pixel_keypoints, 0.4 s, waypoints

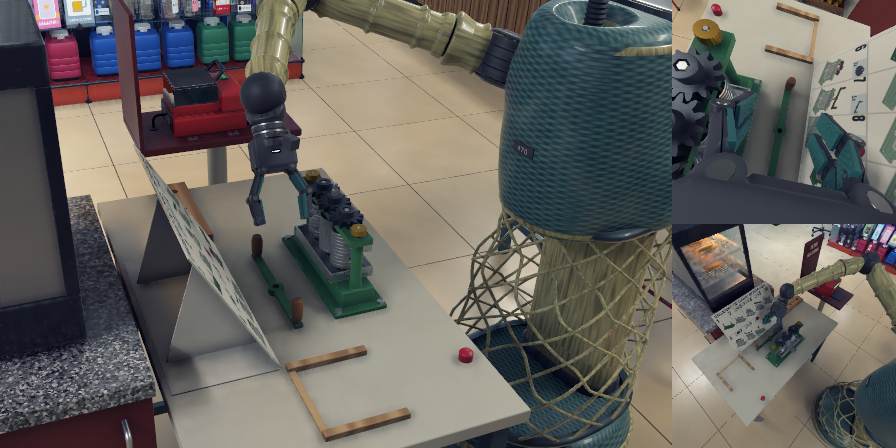R -100 -17 1574, 16 99 -3, -94 15 -31, 79. Base. Camera 969, 4 -86 -51

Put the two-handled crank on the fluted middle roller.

R429441513465526515416540512 B500500500
